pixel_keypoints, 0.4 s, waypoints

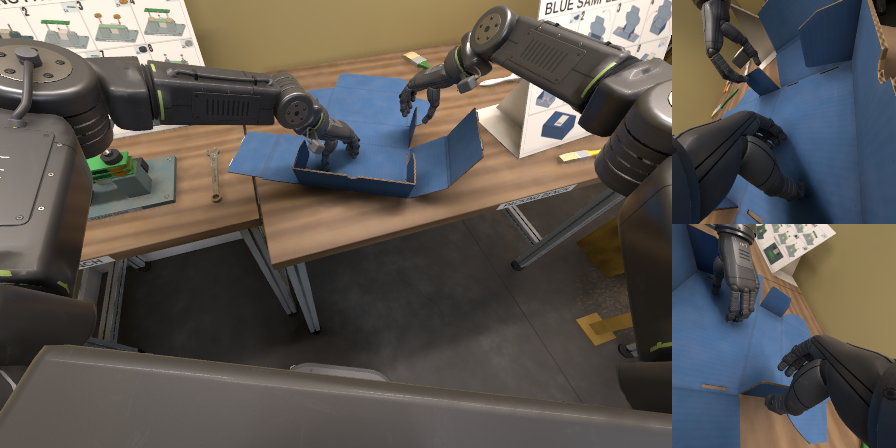R 180 -247 617, 0 54 84, -82 -48 31, 34, tips 13 16 105, 18 62 105, 3 63 106, -10 64 102, -23 66 92. L 9 -149 632, 1 53 85, -85 45 -28, 60, tips 13 -3 104, 17 -75 105, 3 -76 105, -10 -76 102, -23 -76 91. Base. Head 6 57. Camera 466, 0 -54 -84

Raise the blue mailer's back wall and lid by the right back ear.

R591269534585352532567342527t500506499i500495499m500497499r500494500l500494500 L503344520491417519514401513t499496501i500500500m501499501r500500500l500499499 B500500500
